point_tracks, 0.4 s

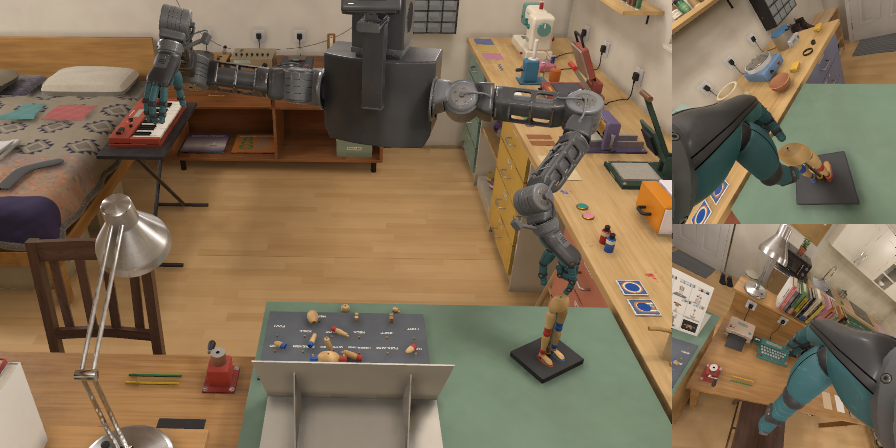R -415 -286 1575, 0 85 52, -28 50 -82, 96, tips 15 -12 123, 21 106 124, 4 106 125, -13 107 122. L 546 152 1555, -3 88 48, -75 -33 57, 27, tips 15 -18 124, 15 -76 126, 6 -44 74, -10 -40 66. Base. Camera 1186, 0 -85 -52
0: (163.3, 62.4, 1.512)
1: (181.4, 101.6, 1.622)
2: (158.5, 117.8, 1.528)
3: (0.015, -0.012, 0.123)
4: (0.021, 0.106, 0.124)
5: (0.004, 0.106, 0.125)
6: (-0.013, 0.107, 0.122)
10: (564.5, 242.5, 1.498)
11: (545.7, 280.6, 1.568)
12: (563.6, 287.9, 1.542)
13: (0.015, -0.018, 0.124)
14: (0.015, -0.076, 0.126)
15: (0.006, -0.044, 0.074)
16: (-0.010, -0.040, 0.066)
base: (0.000, 0.000, 0.000)

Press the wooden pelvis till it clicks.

0: (163.3, 62.4, 1.512)
1: (181.4, 101.5, 1.622)
2: (158.5, 117.8, 1.528)
10: (559.9, 240.9, 1.506)
11: (540.8, 280.3, 1.571)
12: (559.5, 286.1, 1.550)
14: (0.014, -0.076, 0.126)
16: (-0.010, -0.040, 0.065)
